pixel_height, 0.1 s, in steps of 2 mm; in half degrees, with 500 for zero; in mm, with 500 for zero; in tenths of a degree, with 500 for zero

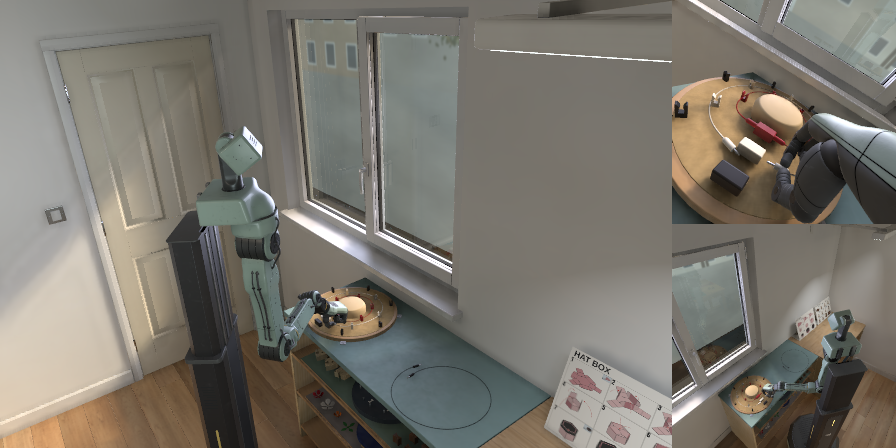R -90 1349 1920, -1 99 16, 80 -8 59, 0, tips 23 44 129, 25 65 131, 8 54 76, -13 52 67. Base. Camera 1381, -3 41 91, 100 6 0

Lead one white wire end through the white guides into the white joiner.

R334324015502507497501t502515493i503484490m500500500r500500500 B500500500
